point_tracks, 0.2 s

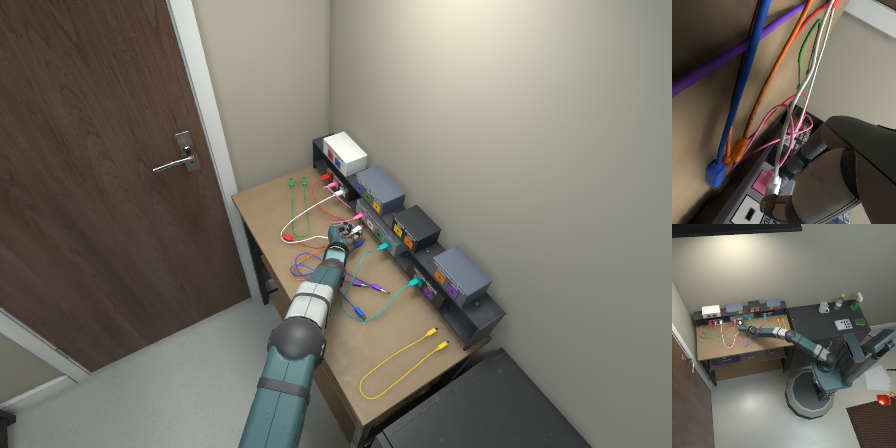R 62 18 1184, 73 -29 62, -65 -57 51, 4, tips 16 32 124, 16 58 126, 7 45 63. Base. Camera 977, 3 -65 -76
0: (326.4, 240.4, 1.110)
1: (357.1, 230.8, 1.178)
2: (352.0, 226.4, 1.190)
3: (0.016, 0.032, 0.124)
4: (0.016, 0.058, 0.126)
5: (0.007, 0.045, 0.063)
base: (0.000, 0.000, 0.000)

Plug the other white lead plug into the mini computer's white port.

0: (329.5, 239.2, 1.117)
1: (359.7, 229.4, 1.185)
2: (355.6, 225.8, 1.195)
3: (0.017, 0.043, 0.121)
4: (0.018, 0.047, 0.122)
5: (0.007, 0.045, 0.062)
